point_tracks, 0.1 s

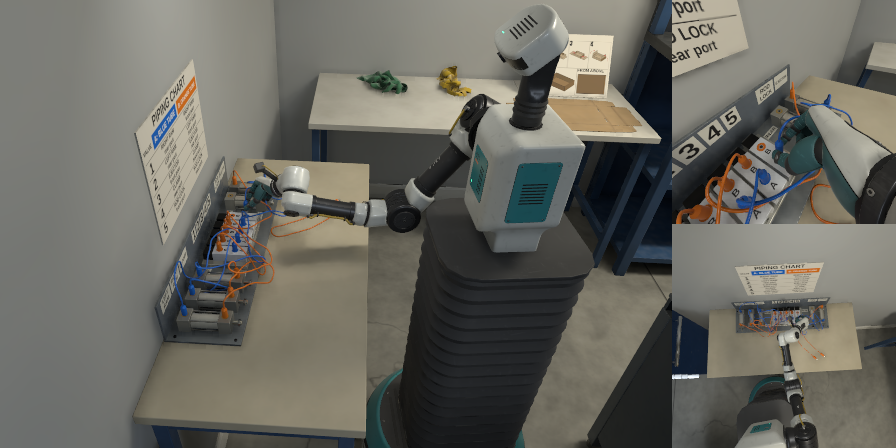R -268 -58 1555, -63 68 38, -22 -62 75, 2, tips 18 34 124, 16 58 125, 7 45 63, -10 43 56, -22 42 50. Base. Camera 1864, 2 -79 -61
0: (269.7, 175.6, 1.510)
1: (247.0, 206.0, 1.547)
2: (246.3, 201.6, 1.564)
3: (0.018, 0.034, 0.124)
4: (0.016, 0.058, 0.125)
5: (0.007, 0.045, 0.063)
6: (-0.010, 0.043, 0.056)
7: (-0.022, 0.042, 0.050)
base: (0.000, 0.000, 0.000)

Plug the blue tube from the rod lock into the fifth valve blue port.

0: (269.7, 178.7, 1.507)
1: (246.3, 207.8, 1.548)
2: (245.7, 203.6, 1.563)
3: (0.017, 0.043, 0.121)
4: (0.017, 0.048, 0.122)
6: (-0.010, 0.044, 0.056)
